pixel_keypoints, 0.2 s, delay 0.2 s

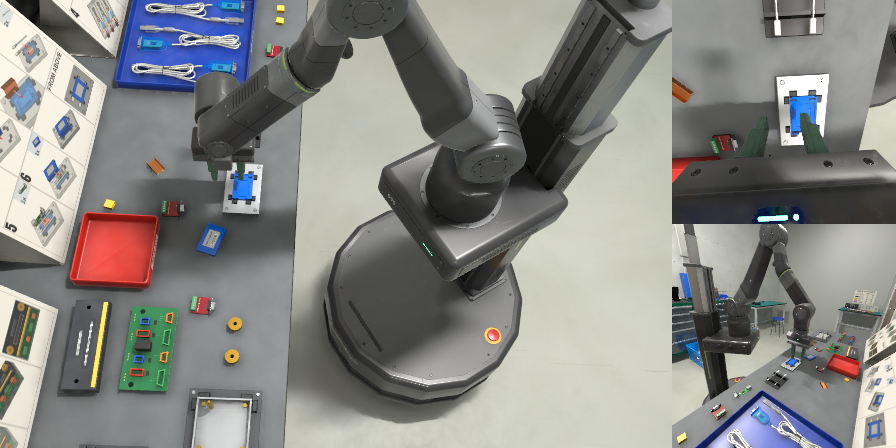R -211 -100 1287, -7 46 88, 100 2 7, 40. Base. Camera 1162, 7 -46 -88

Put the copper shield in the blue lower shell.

R337349503331412498360397507 B500500500
